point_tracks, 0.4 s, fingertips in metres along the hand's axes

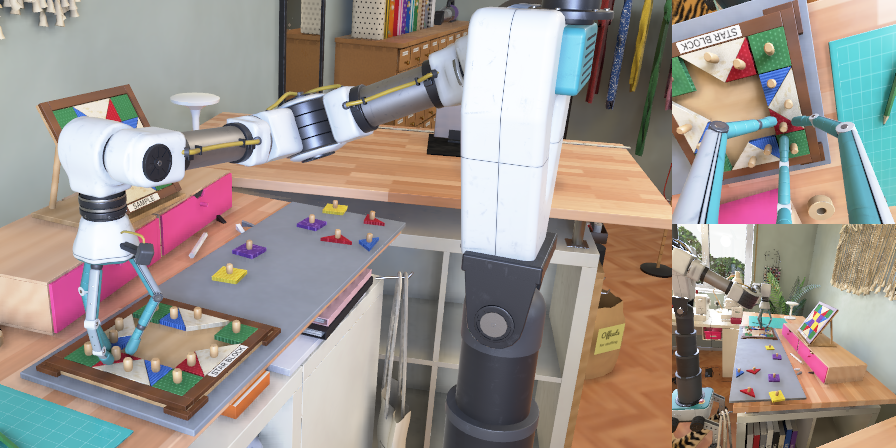R -312 177 995, -4 93 35, -92 10 -37, 27, tips 0 -19 200, 17 10 199, -17 10 200. Base. Camera 572, 4 -93 -36
0: (107.8, 270.8, 0.953)
1: (131.1, 345.3, 1.004)
2: (96.9, 350.9, 0.987)
3 thumb: (0.000, -0.019, 0.200)
4 index: (0.017, 0.010, 0.199)
5 middle: (-0.017, 0.010, 0.200)
base: (0.000, 0.000, 0.000)

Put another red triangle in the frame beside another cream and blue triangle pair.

0: (126.5, 239.0, 0.968)
1: (148.5, 314.2, 1.019)
2: (114.9, 318.9, 1.002)
3 thumb: (0.000, -0.020, 0.200)
4 index: (0.017, 0.010, 0.200)
5 middle: (-0.017, 0.010, 0.199)
